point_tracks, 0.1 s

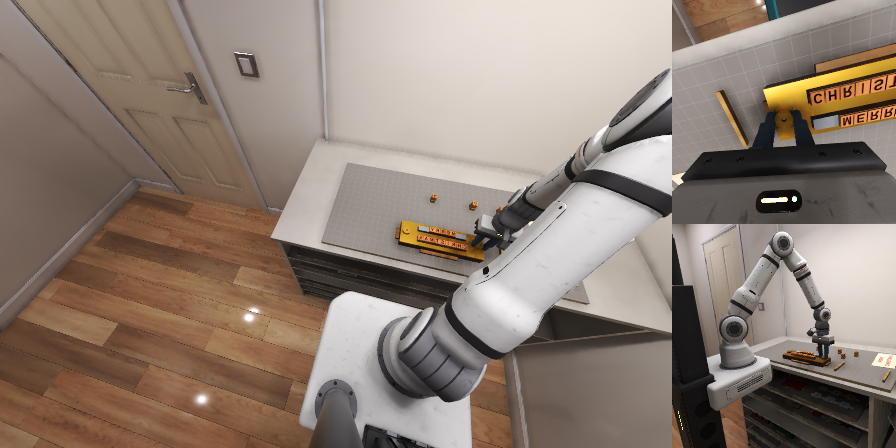R 480 69 746, 0 53 85, -92 -34 21, 25. Base. Camera 1574, 0 -54 -84
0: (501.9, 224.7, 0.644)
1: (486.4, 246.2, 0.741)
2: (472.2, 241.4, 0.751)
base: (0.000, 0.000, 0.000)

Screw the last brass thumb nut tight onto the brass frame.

0: (501.7, 224.9, 0.645)
1: (488.7, 247.0, 0.740)
2: (469.7, 240.8, 0.753)
